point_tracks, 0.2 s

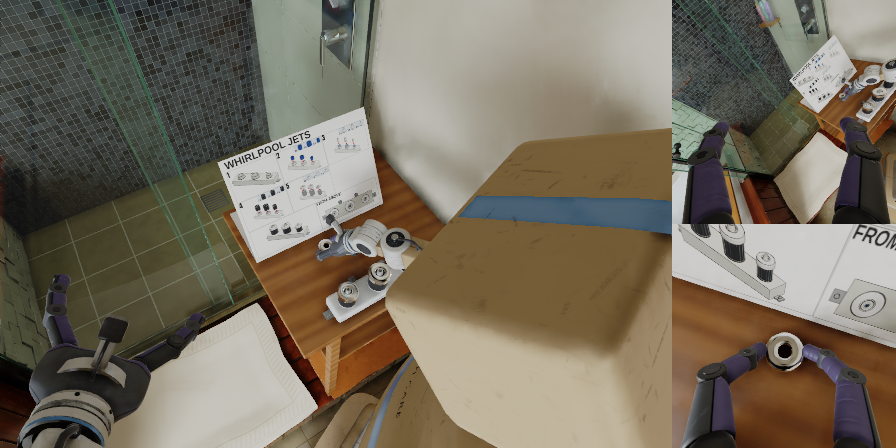R -26 61 1196, -46 12 88, 68 -60 43, 40, tips 0 -28 146, 0 29 146. L -231 91 479, -13 -44 89, 89 35 30, 126, tips 0 75 146, 0 -74 147. Base. Camera 1036, 3 -57 -82
0: (346.3, 241.2, 1.091)
1: (318.3, 251.5, 1.183)
2: (333.0, 238.2, 1.209)
3: (0.000, -0.028, 0.146)
4: (0.000, 0.029, 0.146)
10: (88.7, 386.9, 0.373)
11: (193.7, 321.8, 0.501)
12: (59.5, 283.8, 0.457)
13: (0.000, 0.075, 0.146)
14: (0.000, -0.074, 0.147)
base: (0.000, 0.000, 0.000)

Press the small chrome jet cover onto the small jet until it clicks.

0: (351.0, 238.7, 1.073)
1: (324.4, 247.2, 1.170)
2: (335.6, 237.5, 1.189)
3: (0.000, 0.004, 0.132)
4: (0.000, -0.015, 0.124)
10: (88.9, 386.5, 0.373)
11: (193.8, 321.5, 0.502)
12: (59.6, 283.4, 0.458)
